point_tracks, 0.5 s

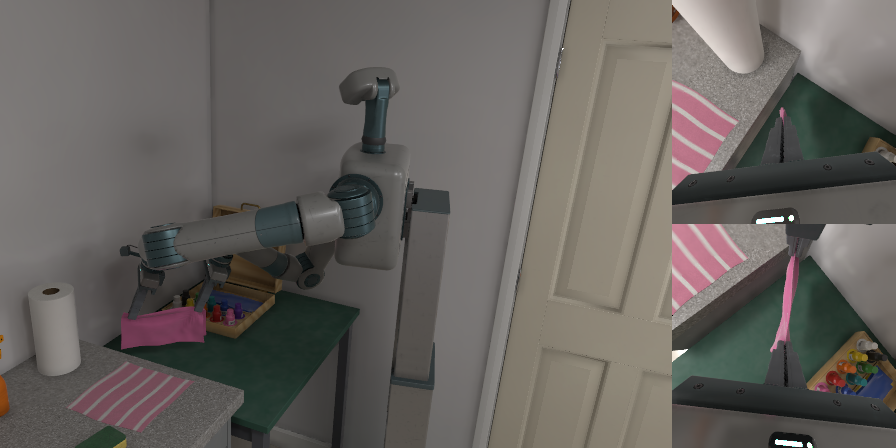R -427 258 1781, -42 86 30, -31 -44 84, 2. L -609 270 1716, -42 86 30, -31 -45 84, 2. Base. Camera 1073, 6 -94 -34
0: (211.7, 273.8, 1.746)
1: (198.2, 307.9, 1.772)
2: (197.4, 303.8, 1.791)
10: (144.8, 280.1, 1.681)
11: (131.8, 311.0, 1.726)
12: (131.9, 315.3, 1.707)
base: (0.000, 0.000, 0.000)

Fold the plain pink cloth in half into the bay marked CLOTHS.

0: (202.5, 271.2, 1.733)
1: (188.3, 304.3, 1.764)
2: (188.3, 299.9, 1.784)
10: (134.6, 275.0, 1.684)
11: (122.0, 304.5, 1.734)
12: (121.3, 309.1, 1.715)
